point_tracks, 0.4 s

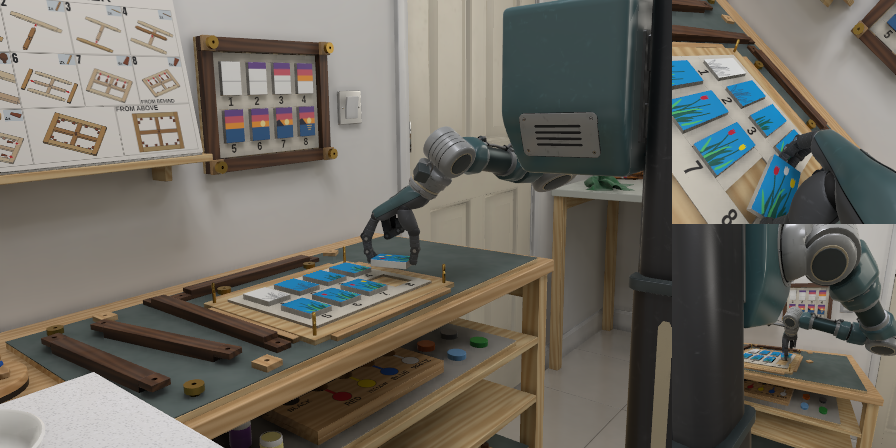R 106 61 1177, 3 98 18, -90 -5 43, 66, tips 15 6 125, 24 87 125, 7 87 125, -10 43 56, -22 42 51. Base. Camera 357, -4 -98 -19
0: (390.5, 192.1, 1.154)
1: (413.0, 256.9, 1.158)
2: (370.2, 253.5, 1.195)
3: (0.015, 0.006, 0.125)
4: (0.024, 0.087, 0.125)
5: (0.007, 0.087, 0.125)
6: (-0.010, 0.043, 0.056)
7: (-0.022, 0.042, 0.051)
base: (0.000, 0.000, 0.000)

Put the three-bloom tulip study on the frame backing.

0: (385.6, 203.6, 1.146)
1: (401.8, 269.7, 1.145)
2: (372.2, 263.8, 1.193)
3: (0.016, 0.017, 0.124)
4: (0.024, 0.080, 0.125)
5: (0.007, 0.081, 0.125)
7: (-0.021, 0.041, 0.052)
